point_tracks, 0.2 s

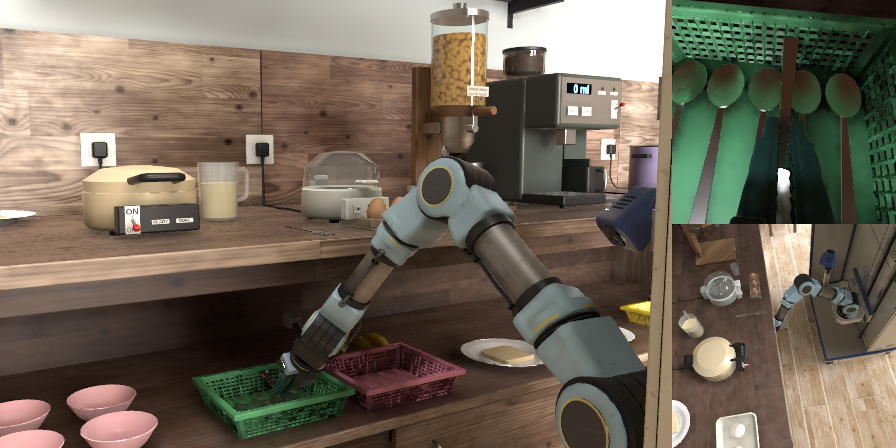R -113 342 1354, -39 60 70, 86 -5 51, 7. Camera 534, 0 -99 -11
0: (300.7, 361.9, 1.270)
1: (274.6, 388.9, 1.348)
2: (286.2, 386.6, 1.361)

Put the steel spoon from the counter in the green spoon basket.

0: (299.9, 366.1, 1.274)
1: (276.0, 394.5, 1.350)
2: (284.7, 392.8, 1.361)
